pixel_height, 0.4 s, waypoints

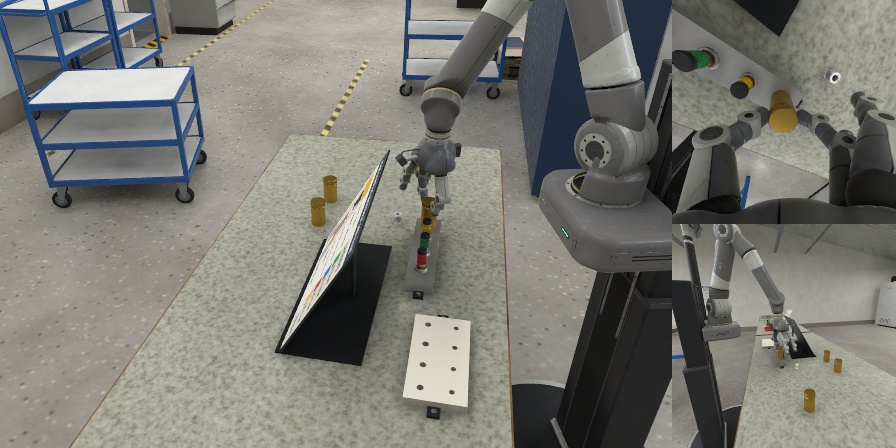R 222 737 1265, -2 100 7, -31 -7 95, 33, tips 0 -31 176, 30 95 176, 0 26 178, -30 95 176. Base. Camera 854, -1 54 84, 100 2 0

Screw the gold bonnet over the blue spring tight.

R429200117500499500499t500499500i500500500m500501500r500500500 B500500500
